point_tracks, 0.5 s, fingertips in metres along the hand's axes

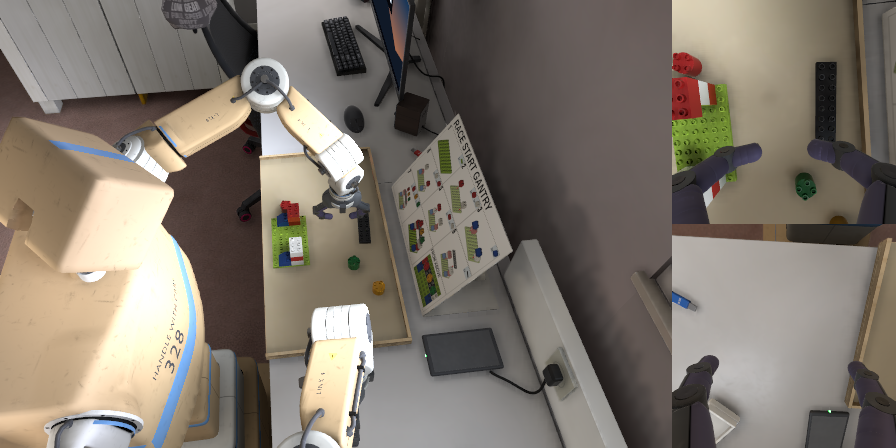R 24 332 947, 0 60 80, -12 -79 60, 126, tips 0 -74 146, 0 74 147. L 12 -16 1278, -2 41 91, 100 -4 4, 40, tips 0 29 132, 0 -27 130. Base. Camera 1110, -1 -60 -80
0: (349.1, 375.7, 0.851)
1: (353.5, 438.8, 0.903)
2: (342.8, 361.4, 0.990)
3 thumb: (0.000, -0.074, 0.146)
4 index: (0.000, 0.074, 0.147)
10: (340.9, 195.1, 1.169)
11: (351.3, 216.1, 1.279)
12: (327.8, 217.1, 1.277)
13 thumb: (0.000, 0.029, 0.132)
14 index: (0.000, -0.027, 0.130)
base: (0.000, 0.000, 0.000)

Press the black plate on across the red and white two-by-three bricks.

0: (349.1, 375.9, 0.851)
1: (353.5, 438.9, 0.903)
2: (342.8, 361.5, 0.990)
10: (356.7, 189.4, 1.202)
11: (366.1, 212.3, 1.310)
12: (343.3, 213.1, 1.308)
13 thumb: (0.000, 0.029, 0.130)
